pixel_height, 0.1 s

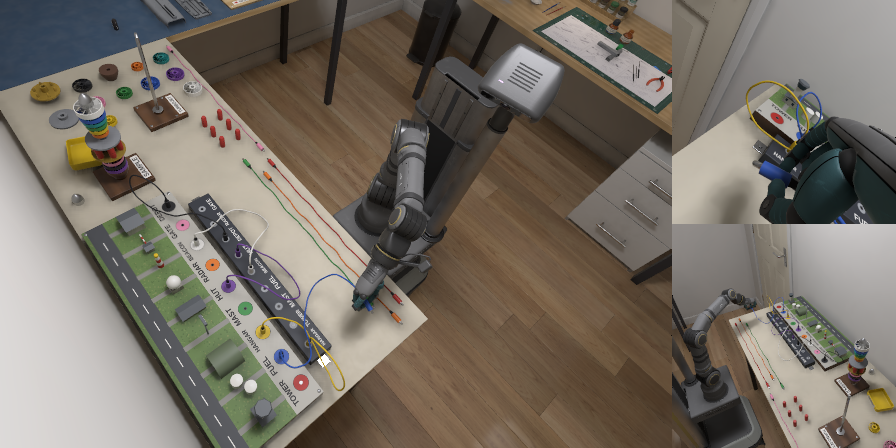R 181 883 353, 4 98 -22, -76 -11 -64, 2, tips 15 28 90, 15 48 92, 5 38 54. Base. Camera 987, 11 84 53, 99 -13 0

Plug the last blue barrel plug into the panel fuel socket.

R347296117515496518498t501504498i501496498m500500500
